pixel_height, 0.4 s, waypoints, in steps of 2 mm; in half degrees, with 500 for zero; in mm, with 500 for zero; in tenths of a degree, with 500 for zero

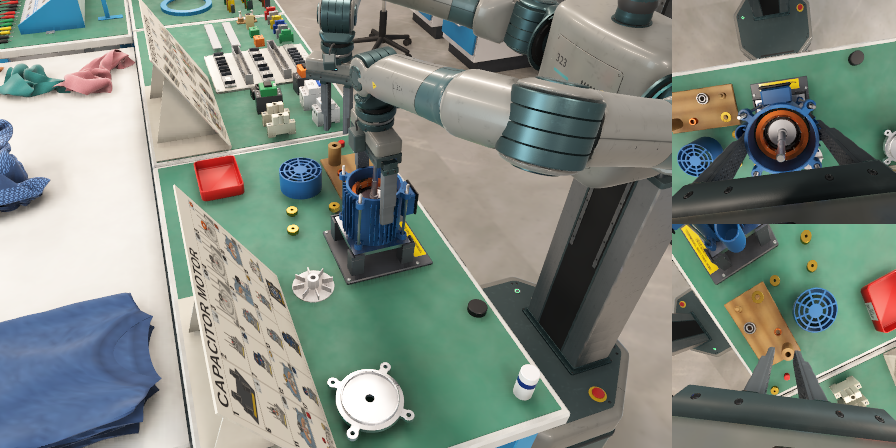R 5 673 1116, 0 100 0, -95 0 33, 35. L 76 659 832, 4 100 2, 32 0 -95, 114. Base. Camera 1621, 0 66 75, 100 0 0

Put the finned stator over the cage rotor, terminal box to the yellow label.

R336125474 L373196481501500500490 B500500500
